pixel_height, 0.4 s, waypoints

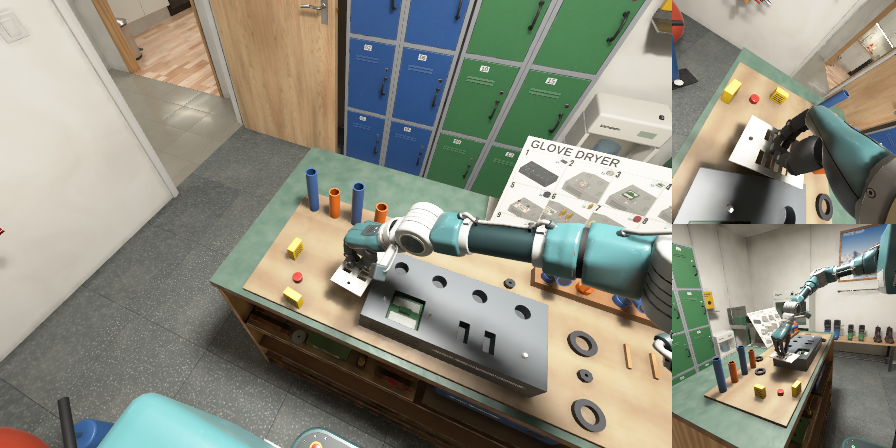R 53 610 364, 0 100 0, -79 0 61, 7, tips 14 35 124, 25 56 126, 7 57 125, -10 40 59, -21 39 53. Base. Camera 733, 0 79 62, 100 0 0

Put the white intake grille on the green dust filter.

R376269144499552500493t504520492i497489496m498491495r499502498l500501498 B500500500
